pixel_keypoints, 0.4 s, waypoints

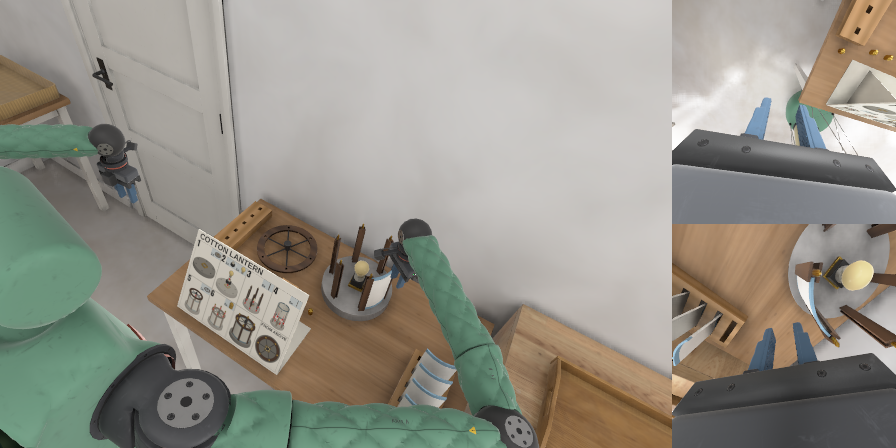R 186 170 1185, -11 68 73, -38 -71 60, 26. L -649 -87 1215, -11 68 73, 89 39 -22, 36. Base. Camera 1981, 11 -68 -73

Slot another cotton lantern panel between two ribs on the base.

R596595436584641438582620443 L281412499
